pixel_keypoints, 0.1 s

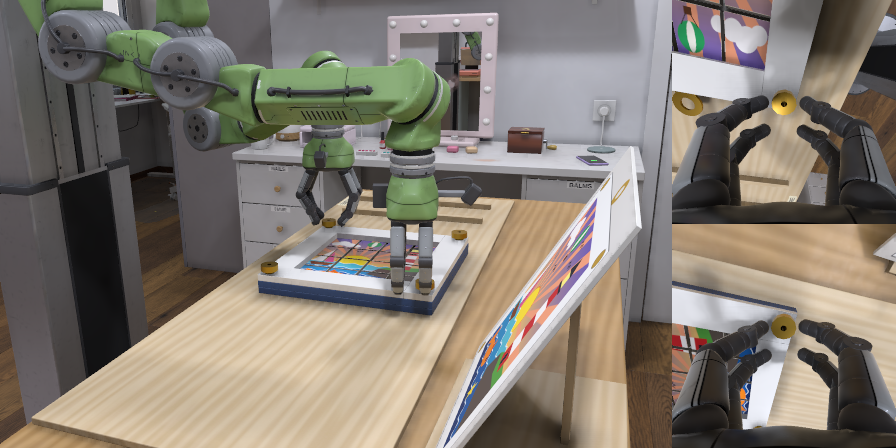R 106 76 920, 3 96 28, -13 29 -95, 31, tips 18 -24 147, 18 24 146, -18 24 146, -18 -23 146. L -10 -16 1235, 3 96 29, -98 -3 20, 32, tips 19 24 147, 18 -24 147, -18 -23 147, -18 24 147. Base. Camera 400, -3 -96 -29

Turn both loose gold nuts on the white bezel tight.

R576458491569576488582592496t500506500i500495500m500495500r500504500 L488393500477489492501486508t500495500i500505500m500505500r500495500 B500500500
